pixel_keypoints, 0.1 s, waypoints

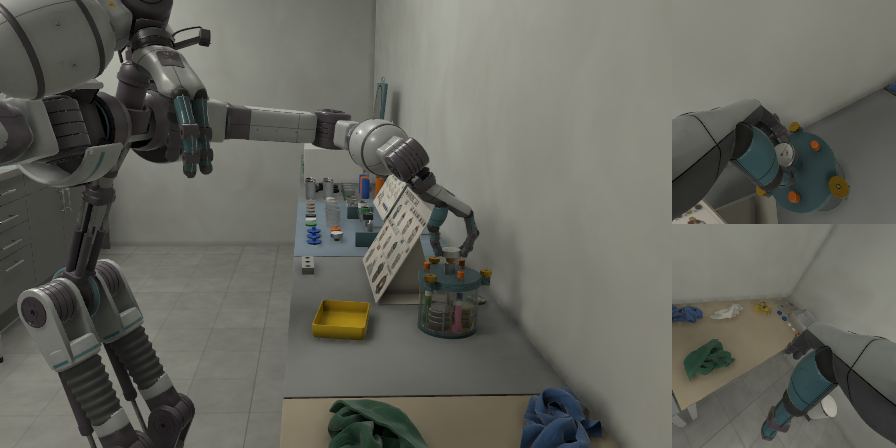R -232 -103 904, -2 97 25, 51 22 -83, 119, tips 21 -14 152, 30 130 154, 6 130 155. L 286 62 1466, -1 97 25, -99 3 -14, 42, tips 22 -27 153, 34 -89 155, 9 -91 154. Base. Camera 1417, 1 -97 -24

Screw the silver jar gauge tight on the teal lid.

R346279500337391499364408500t500500500i500500500m500500500 L615464502603532512622537490t500498500i499501499m500501500 B500499500
